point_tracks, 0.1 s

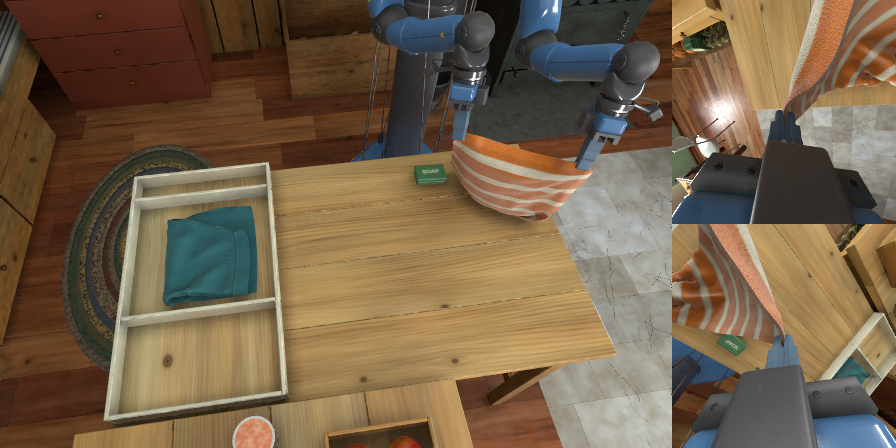R 287 -210 1038, 1 82 57, -45 52 -73, 3. L 548 -135 989, -11 78 61, 23 -58 78, 3. Base. Camera 1107, 0 -53 -85
0: (466.3, 81.0, 0.969)
1: (459.5, 130.9, 1.046)
2: (457.1, 134.5, 1.030)
10: (608.4, 111.5, 0.916)
11: (581.2, 159.8, 0.998)
12: (583.4, 164.7, 0.980)
base: (0.000, 0.000, 0.000)

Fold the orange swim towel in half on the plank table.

0: (467.0, 74.6, 0.952)
1: (459.2, 127.3, 1.023)
2: (457.5, 130.0, 1.008)
10: (611.1, 101.9, 0.904)
11: (584.4, 153.1, 0.982)
12: (587.2, 157.7, 0.962)
